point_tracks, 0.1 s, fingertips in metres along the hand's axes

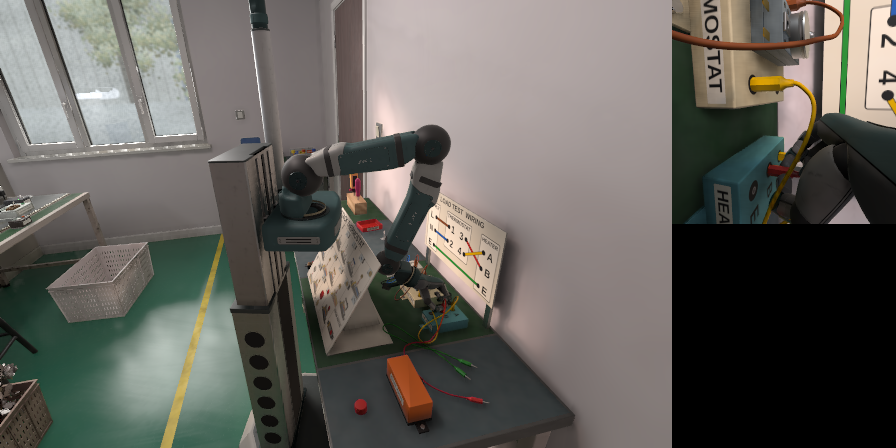R 334 265 972, 44 87 -21, 83 -32 46, 0, tips 15 37 104, 19 56 107, 7 45 62. Base. Camera 1491, -4 -91 -40
0: (424.7, 274.3, 0.997)
1: (442.2, 311.4, 0.967)
2: (446.7, 308.5, 0.976)
3 thumb: (0.015, 0.037, 0.104)
4 index: (0.019, 0.056, 0.107)
5 middle: (0.007, 0.045, 0.062)
base: (0.000, 0.000, 0.000)

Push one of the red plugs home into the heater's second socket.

0: (424.7, 273.5, 0.997)
1: (442.3, 310.6, 0.967)
2: (446.7, 307.7, 0.977)
3 thumb: (0.019, 0.051, 0.098)
4 index: (0.022, 0.042, 0.099)
